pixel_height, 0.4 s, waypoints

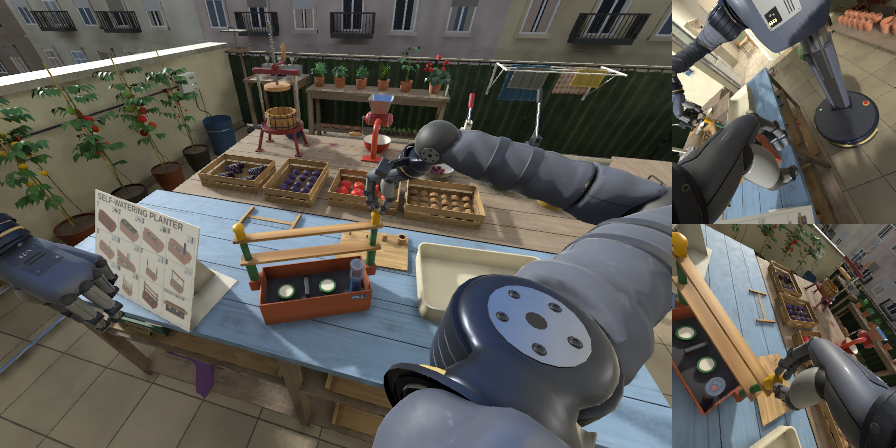R 104 374 502, 0 100 0, -56 0 83, 10, tips 15 34 124, 24 59 125, 6 59 125, -10 40 66, -21 39 59. L -376 367 206, 0 100 0, -98 0 19, 31, tips 16 -24 125, 24 -70 126, 6 -70 125, -10 -40 66, -21 -39 59. Base. Head -46 40. Camera 682, 0 65 76, 100 0 0

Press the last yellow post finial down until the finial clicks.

R377210297498500499493t501506499i500497499m500496500r500500500l500500500 L092317315500501500501i500500500m500501499r500500499l500500499 B500500500 E502500
